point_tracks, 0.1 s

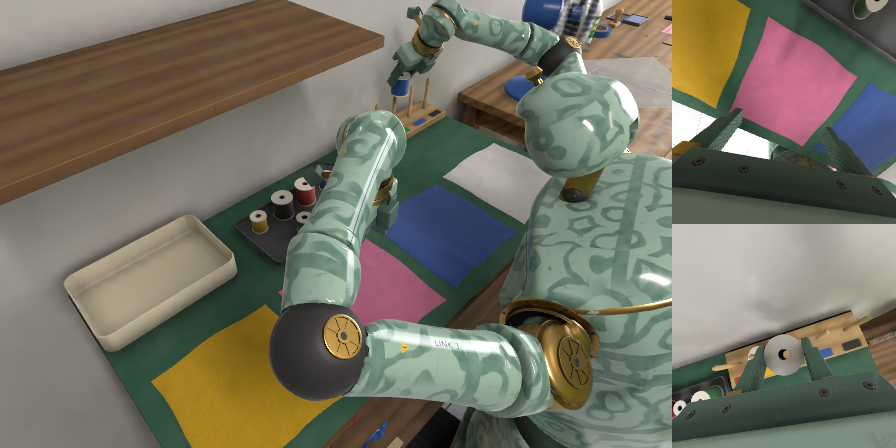R 166 -378 1128, -32 31 90, 80 -42 43, 47. L 47 41 723, 1 72 69, 53 -59 61, 110. Base. Camera 1480, 0 -72 -69
0: (422.3, 45.4, 1.020)
1: (389.6, 80.3, 1.113)
2: (408.8, 73.0, 1.142)
10: (366.9, 191.9, 0.640)
11: (381.8, 224.5, 0.763)
12: (343.4, 273.6, 0.684)
base: (0.000, 0.000, 0.000)

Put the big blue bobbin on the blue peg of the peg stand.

0: (429.7, 40.0, 1.045)
1: (398.2, 73.5, 1.142)
2: (416.7, 67.4, 1.167)
10: (367.0, 191.9, 0.640)
11: (381.9, 224.5, 0.763)
12: (343.4, 273.6, 0.684)
